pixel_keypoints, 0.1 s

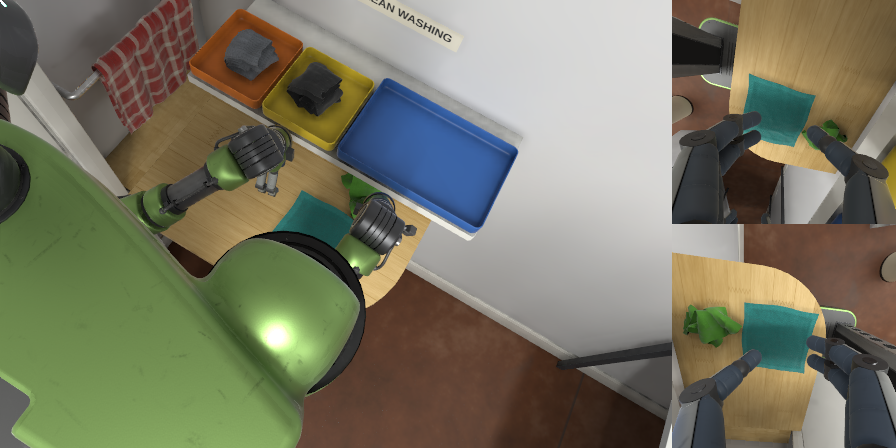R 68 25 1057, -11 36 93, -30 88 -38, 49, tips 0 -34 146, 12 33 147, -12 33 147. L -134 -110 1053, -8 34 94, 32 -88 35, 50, tips 0 34 146, 12 -33 147, -12 -33 147. Base. Camera 1284, 11 -36 -93

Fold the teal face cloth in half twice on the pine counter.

R541483501536492502525536500t500500500i500500500m500500500 L441395524449414522433454519t500500500i500500500m500500500 B500500500
